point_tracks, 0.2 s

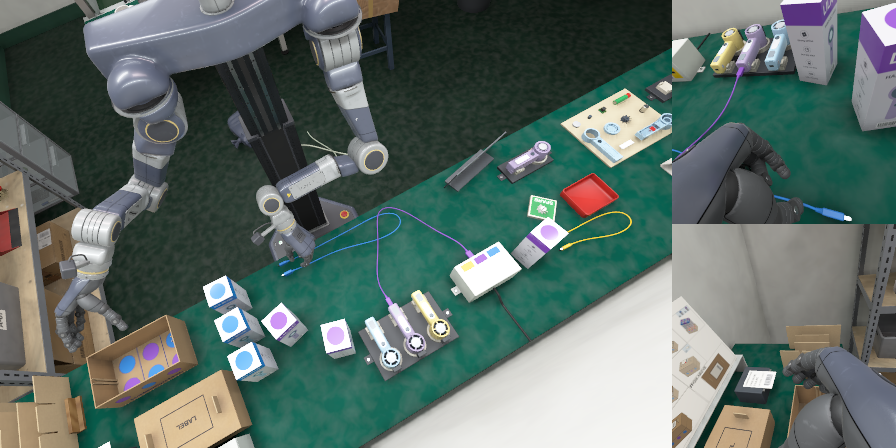R -509 237 756, 34 88 32, -92 38 -6, 93, tips 15 -7 124, 21 101 125, 3 100 125, -13 101 122, -27 98 106. L -119 115 1101, -16 57 80, -88 -45 14, 12, tips 15 -27 125, 15 -65 125, 6 -43 74, -10 -40 66, -21 -39 60. Base. Camera 1111, -12 -43 -90
0: (63.2, 287.8, 0.717)
1: (121.6, 323.8, 0.759)
2: (70.7, 344.6, 0.753)
3: (0.015, -0.007, 0.124)
4: (0.021, 0.101, 0.125)
5: (0.003, 0.100, 0.125)
6: (-0.013, 0.101, 0.122)
7: (-0.027, 0.098, 0.106)
10: (299.8, 239.4, 1.005)
11: (292.2, 257.8, 1.104)
12: (301.2, 262.5, 1.099)
13: (0.015, -0.027, 0.125)
14: (0.015, -0.065, 0.125)
15: (0.006, -0.043, 0.074)
16: (-0.010, -0.040, 0.066)
17: (-0.021, -0.039, 0.060)
base: (0.000, 0.000, 0.000)

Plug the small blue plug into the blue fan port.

0: (63.3, 287.7, 0.718)
1: (121.7, 323.7, 0.760)
2: (70.7, 344.6, 0.753)
5: (0.004, 0.101, 0.125)
7: (-0.028, 0.101, 0.104)
10: (296.0, 236.2, 1.018)
11: (289.1, 254.3, 1.118)
12: (297.0, 260.1, 1.110)
13: (0.016, -0.027, 0.125)
16: (-0.010, -0.041, 0.066)
17: (-0.022, -0.040, 0.059)
